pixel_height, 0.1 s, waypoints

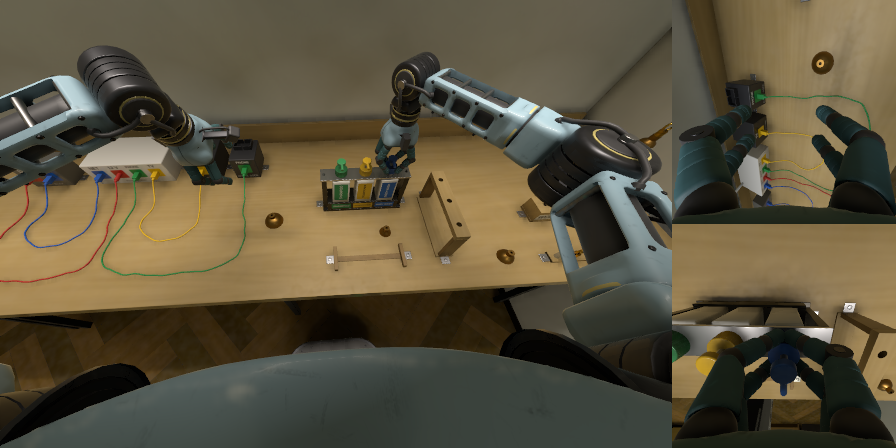R 150 435 461, 0 100 0, 100 0 8, 0, tips 19 -6 130, 19 8 130, -19 14 131, -19 -15 131. L -255 345 372, -2 90 43, 5 43 -90, 66, tips 19 41 131, 19 -42 131, -19 -42 131, -19 41 131. Base. Camera 595, 0 85 53, 100 0 0

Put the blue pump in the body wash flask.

R390164158500555500500t499507497i500486493m500483493r500517493 L218161250499500499499t500501500m500500500r500501500 B499501500
